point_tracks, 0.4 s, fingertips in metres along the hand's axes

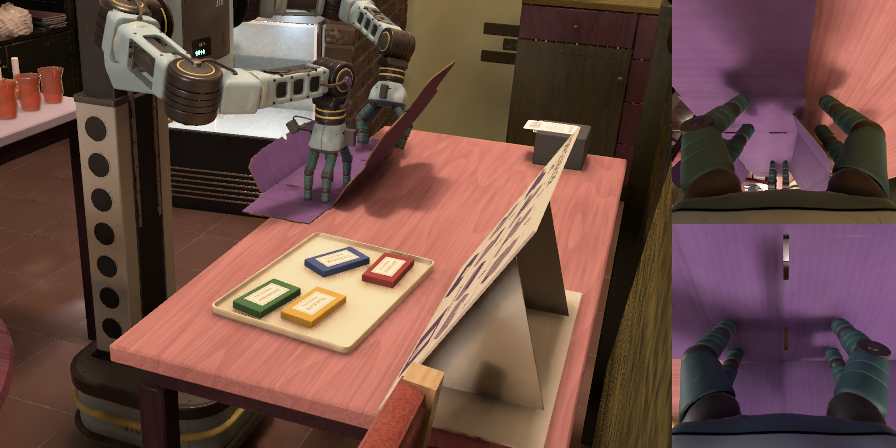R -16 -76 1643, -4 92 39, 36 -35 86, 99, tips 19 -58 132, 19 58 131, -19 58 131, -19 -58 131. L 104 -192 1891, -15 99 7, 93 17 -33, 71, tips 19 44 131, 19 -43 131, -19 -43 131, -19 45 130. Base. Camera 1366, 3 -92 -39
0: (328.9, 127.1, 1.597)
1: (315.4, 194.6, 1.592)
2: (337.7, 176.1, 1.695)
3 thumb: (0.019, -0.058, 0.132)
4 index: (0.019, 0.058, 0.131)
5 middle: (-0.019, 0.058, 0.131)
6 ring: (-0.019, -0.058, 0.131)
10: (388.6, 87.4, 1.882)
11: (399.3, 142.1, 1.876)
12: (361.8, 136.8, 1.905)
13 thumb: (0.019, 0.044, 0.131)
14 index: (0.019, -0.043, 0.131)
15 middle: (-0.019, -0.043, 0.131)
16 ring: (-0.019, 0.045, 0.130)
base: (0.000, 0.000, 0.000)

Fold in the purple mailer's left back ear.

0: (328.9, 132.3, 1.600)
1: (315.0, 199.8, 1.595)
2: (337.5, 180.8, 1.699)
3 thumb: (0.019, -0.058, 0.131)
5 middle: (-0.019, 0.061, 0.130)
6 ring: (-0.019, -0.053, 0.133)
10: (366.8, 84.6, 1.856)
11: (381.3, 140.8, 1.847)
12: (335.5, 133.9, 1.884)
13 thumb: (0.019, 0.057, 0.131)
14 index: (0.019, -0.057, 0.131)
15 middle: (-0.019, -0.057, 0.131)
16 ring: (-0.019, 0.059, 0.131)
